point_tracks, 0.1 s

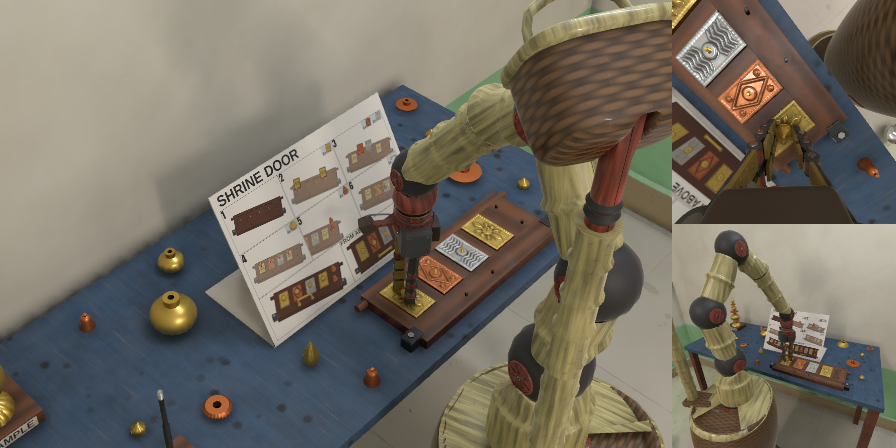R 130 117 1878, 0 73 68, 14 68 -72, 24. Base. Camera 1422, 1 -73 -69
0: (410.1, 239.7, 1.796)
1: (404.4, 278.3, 1.894)
2: (408.9, 295.9, 1.862)
base: (0.000, 0.000, 0.000)

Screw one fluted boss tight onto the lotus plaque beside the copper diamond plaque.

0: (409.7, 239.9, 1.796)
1: (406.2, 280.5, 1.890)
2: (406.3, 294.2, 1.866)
